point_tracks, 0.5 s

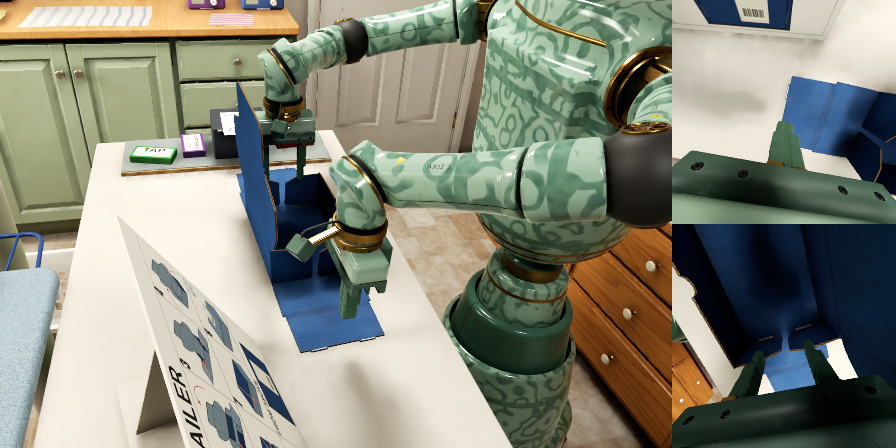R -101 -97 1051, -6 81 58, -97 9 -22, 54. L 17 118 771, -9 82 56, -30 -56 77, 0. Base. Camera 606, 6 -82 -57
0: (282.2, 114.1, 0.981)
1: (301.2, 171.0, 1.059)
2: (262.8, 173.7, 1.043)
10: (356.8, 238.5, 0.703)
11: (344.9, 302.6, 0.778)
12: (349.5, 312.3, 0.763)
base: (0.000, 0.000, 0.000)

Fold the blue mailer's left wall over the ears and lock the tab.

0: (281.5, 117.8, 0.986)
1: (301.0, 174.0, 1.064)
2: (262.5, 177.0, 1.048)
10: (355.1, 282.2, 0.719)
11: (346.7, 340.9, 0.794)
12: (351.3, 351.0, 0.779)
